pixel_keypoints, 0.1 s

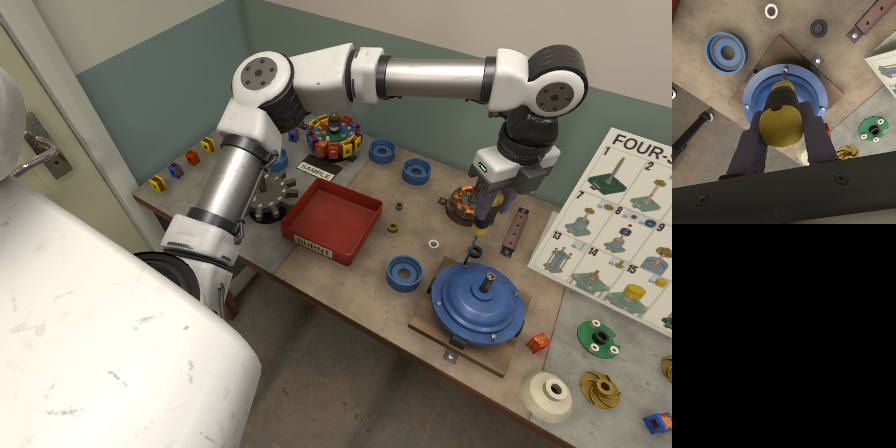R 255 -26 621, -1 64 77, 93 -27 23, 30. Base. Camera 1499, -1 -63 -77

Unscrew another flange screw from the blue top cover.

R680389500641473512665477488 B500500500
